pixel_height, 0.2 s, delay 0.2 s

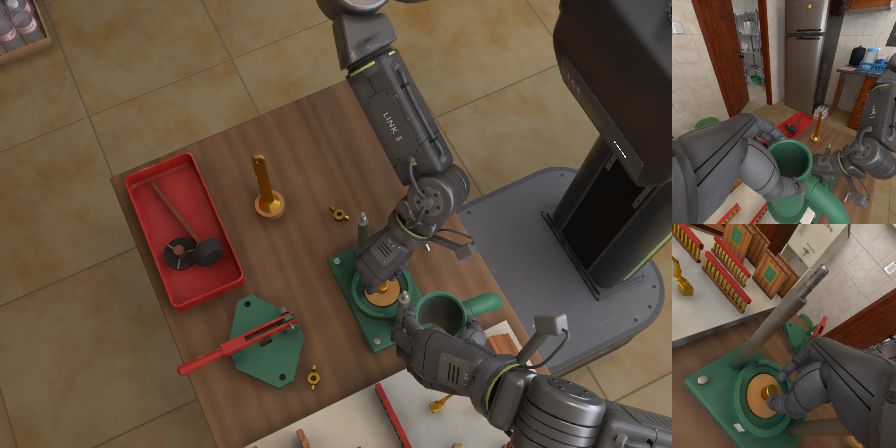R 40 1086 363, -1 100 -1, -81 -1 -59, 13, tips 13 20 105, 13 52 106, 6 38 53, -9 36 47, -18 35 43. L 95 822 231, 6 76 64, 100 0 -10, 51, tips 12 -8 104, 18 -71 106, 3 -72 105, -11 -67 102, -23 -68 92. Base. Camera 1148, -2 92 39, 100 3 0

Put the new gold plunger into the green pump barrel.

R361257154500469500506t500498500i499509499m499498508r500499505l500498504 L409237362499499499485t506450479i499530493m501518497r502508499l500500500 B500500500
